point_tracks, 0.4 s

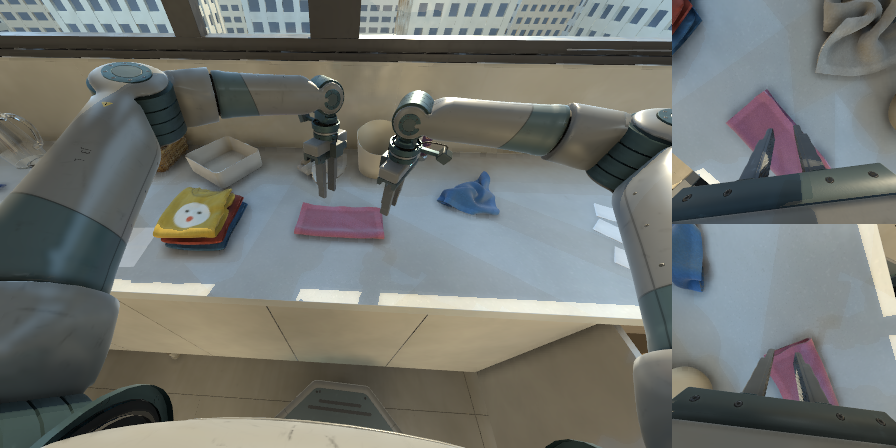R 151 -52 641, 0 61 79, -59 64 -50, 36. L -26 -105 688, 0 73 68, 59 -55 59, 36. Base. Head 6 48. Camera 527, 0 -67 -74
0: (396.9, 171.3, 0.546)
1: (392.3, 199.0, 0.655)
2: (382.9, 210.7, 0.627)
10: (325.4, 151.9, 0.606)
11: (331.8, 184.8, 0.705)
12: (320.7, 193.1, 0.672)
base: (0.000, 0.000, 0.000)
head: (0.100, 0.829)

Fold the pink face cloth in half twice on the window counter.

0: (397.3, 178.9, 0.529)
1: (395.6, 206.9, 0.635)
2: (380.2, 215.4, 0.617)
10: (343.8, 153.8, 0.608)
11: (349.9, 188.2, 0.699)
12: (335.1, 193.8, 0.676)
